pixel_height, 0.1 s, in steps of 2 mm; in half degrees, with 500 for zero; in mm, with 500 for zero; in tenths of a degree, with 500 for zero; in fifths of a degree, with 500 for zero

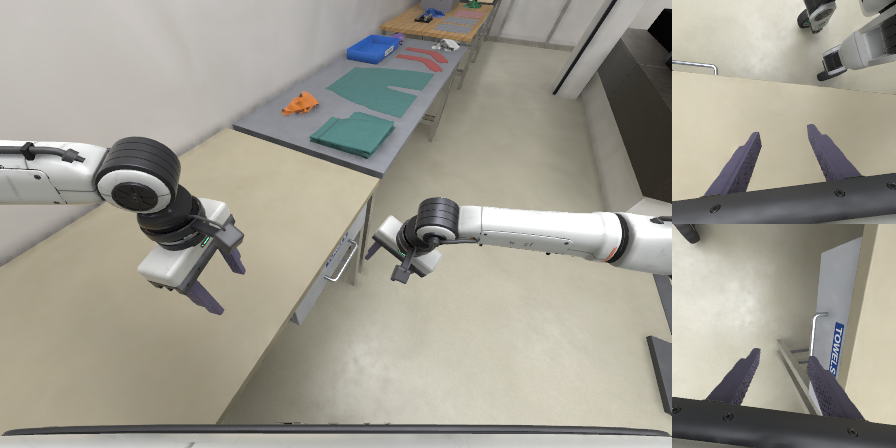R 118 545 321, -17 95 25, -77 -29 57, 71. L -200 421 201, 0 100 0, -25 0 -97, 70. Base. Head 0 50. Camera 1373, 0 77 64, 100 0 0

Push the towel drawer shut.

R389268428492510494509 L226286476
